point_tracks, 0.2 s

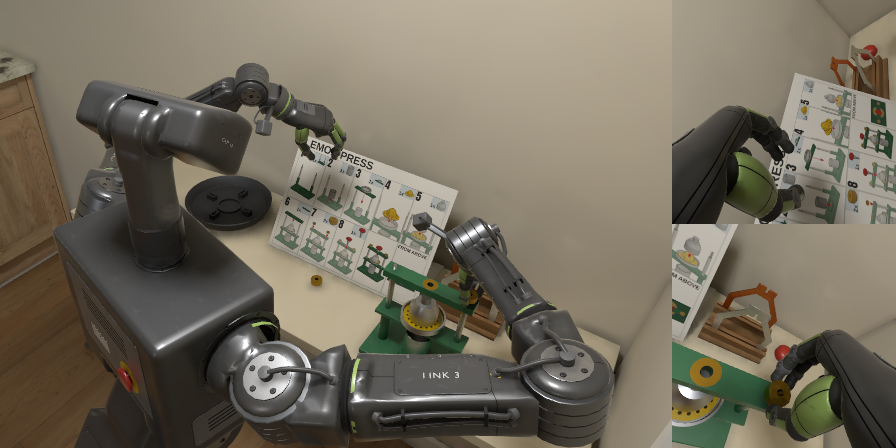R 250 130 1051, -7 78 62, 67 -42 61, 21, tips 14 28 124, 24 63 125, 7 63 125, -10 42 57, -22 41 51. L -29 -153 1232, 16 62 77, -99 14 9, 34, tips 14 -22 124, 24 -71 125, 6 -71 125, -10 -40 66, -21 -39 60. Base. Camera 977, 7 -78 -62
0: (485.2, 244.1, 0.977)
1: (464.1, 298.7, 1.039)
2: (475.6, 287.7, 1.064)
3: (0.014, 0.028, 0.124)
4: (0.024, 0.063, 0.125)
5: (0.007, 0.063, 0.125)
6: (-0.010, 0.042, 0.057)
7: (-0.022, 0.041, 0.051)
10: (311.3, 110.0, 1.139)
11: (309.5, 154.4, 1.234)
12: (333.9, 150.6, 1.229)
13: (0.014, -0.022, 0.124)
14: (0.024, -0.071, 0.125)
15: (0.006, -0.071, 0.125)
16: (-0.010, -0.040, 0.066)
17: (-0.021, -0.039, 0.060)
base: (0.000, 0.000, 0.000)

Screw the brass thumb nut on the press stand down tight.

0: (484.9, 243.9, 0.979)
1: (463.9, 294.8, 1.048)
2: (475.5, 291.6, 1.057)
3: (0.018, 0.045, 0.120)
4: (0.023, 0.055, 0.123)
5: (0.006, 0.057, 0.122)
6: (-0.010, 0.042, 0.056)
7: (-0.021, 0.041, 0.052)
10: (311.4, 110.0, 1.139)
11: (309.4, 154.4, 1.234)
12: (334.0, 150.6, 1.230)
13: (0.015, -0.021, 0.124)
14: (0.024, -0.072, 0.125)
17: (-0.021, -0.039, 0.059)
